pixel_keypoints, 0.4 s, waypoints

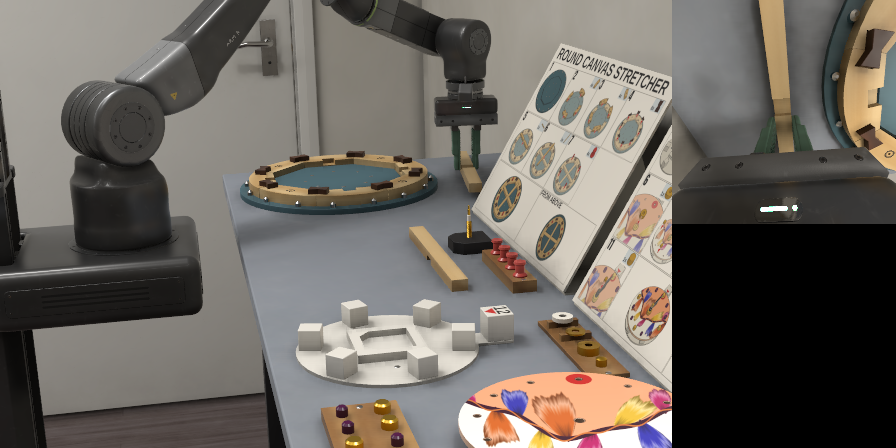R 239 -113 2057, 4 96 27, -100 4 2, 21. Base. Camera 488, -5 -96 -27

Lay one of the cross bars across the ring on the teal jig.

R612265491618363492608363491 B500500500
